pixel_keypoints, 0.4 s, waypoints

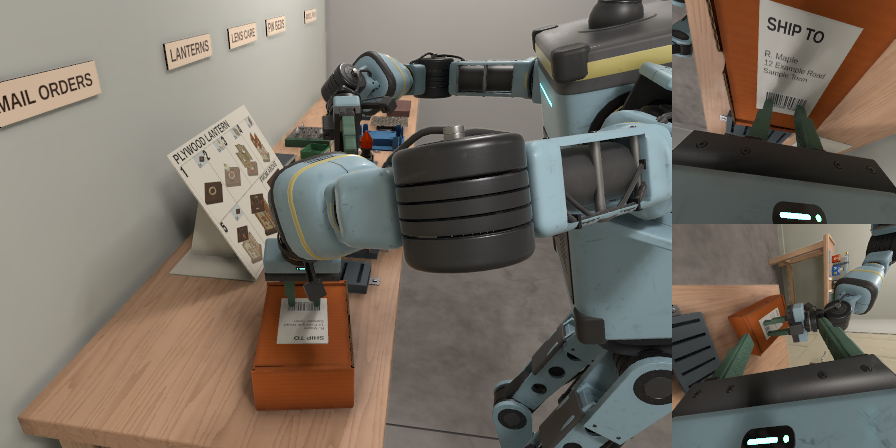R 24 -103 852, 4 83 -56, 0 -56 -83, 90. L -52 120 786, -3 69 72, -100 0 -3, 30. Base. Camera 549, -1 -89 -45

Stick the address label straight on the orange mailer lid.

R509341500 L469512467451588471489588471 B500500500
